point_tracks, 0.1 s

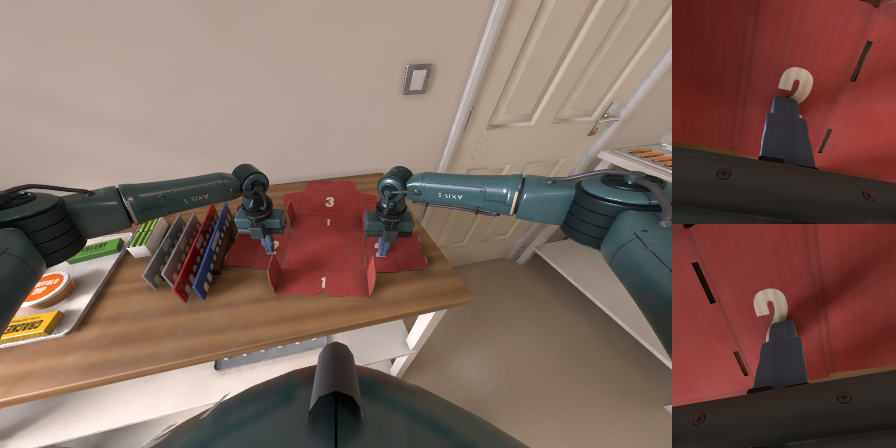R 127 72 608, 1 74 67, 100 2 -3, 0. L -182 64 616, 0 74 67, 100 2 -2, 0. Base. Head 0 42. Camera 475, 0 -74 -67
0: (388.5, 215.6, 0.527)
1: (378.0, 249.4, 0.608)
2: (385.4, 249.5, 0.607)
10: (258.8, 212.6, 0.535)
11: (272.4, 246.5, 0.616)
12: (265.1, 246.3, 0.616)
base: (0.000, 0.000, 0.000)
head: (0.000, 0.734)

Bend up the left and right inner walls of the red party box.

0: (394.0, 217.7, 0.528)
1: (382.4, 251.2, 0.608)
2: (389.8, 251.3, 0.608)
10: (263.1, 215.4, 0.534)
11: (276.2, 249.1, 0.614)
12: (268.9, 249.0, 0.614)
